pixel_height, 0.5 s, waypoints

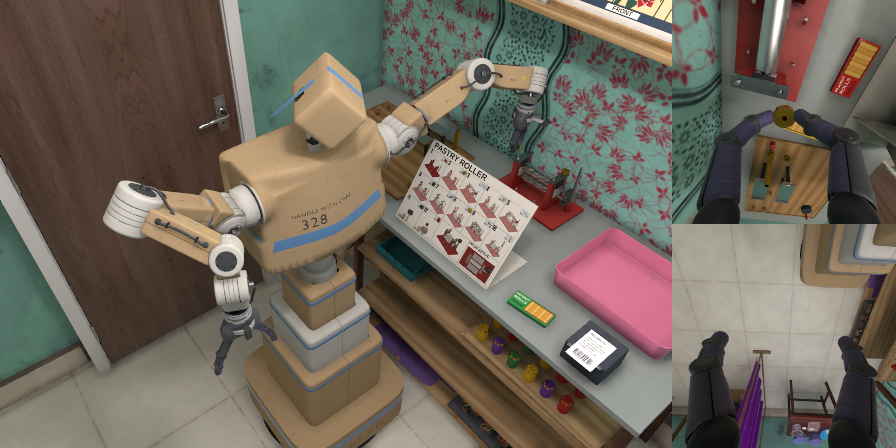R -225 1116 733, 0 100 0, 80 0 60, 126, tips 0 -74 146, 0 74 147. L 598 1151 1570, 0 100 0, -60 0 -80, 20, tips 0 19 146, 0 -18 146. Base. Camera 1345, -1 69 72, 100 2 0

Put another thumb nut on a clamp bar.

R245352229500500500500 L520149180500489499486t500487495i500518493 B500500500
